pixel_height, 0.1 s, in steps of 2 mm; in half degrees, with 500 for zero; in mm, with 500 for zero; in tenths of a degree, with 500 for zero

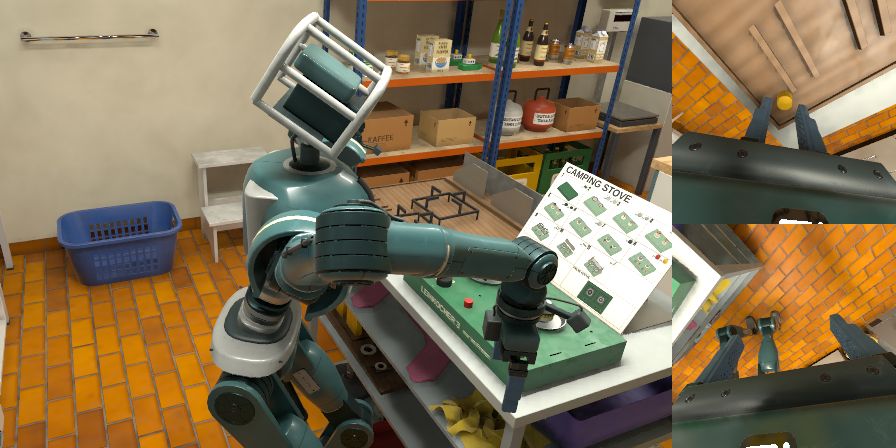R 291 626 727, 0 100 0, -11 0 -99, 110. L 80 788 1853, 0 100 1, -41 0 -91, 31. Base. Camera 1662, 2 45 89, 100 -4 0

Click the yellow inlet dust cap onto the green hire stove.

R503376518 L348188429501500499500
